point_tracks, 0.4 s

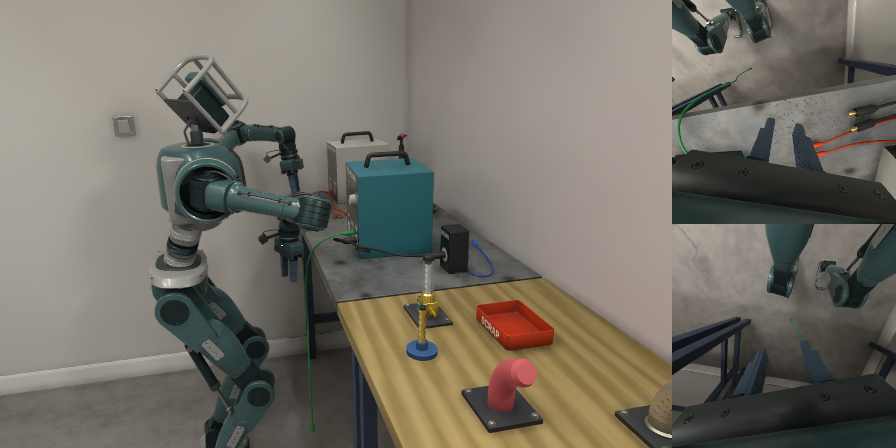R -153 168 1669, -2 96 26, -57 -22 79, 46. L -154 -130 1952, 16 95 26, 23 -29 93, 26. Base. Camera 1487, -3 -95 -30
0: (287.8, 239.2, 1.638)
1: (293.1, 277.6, 1.643)
2: (283.0, 271.5, 1.695)
10: (288.7, 157.7, 1.922)
11: (296.4, 187.4, 1.974)
12: (292.7, 190.2, 1.931)
base: (0.000, 0.000, 0.000)

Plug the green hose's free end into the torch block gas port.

0: (287.3, 269.3, 1.655)
1: (296.3, 305.4, 1.674)
2: (283.8, 299.0, 1.719)
10: (288.7, 157.8, 1.922)
11: (296.4, 187.4, 1.974)
12: (292.7, 190.2, 1.931)
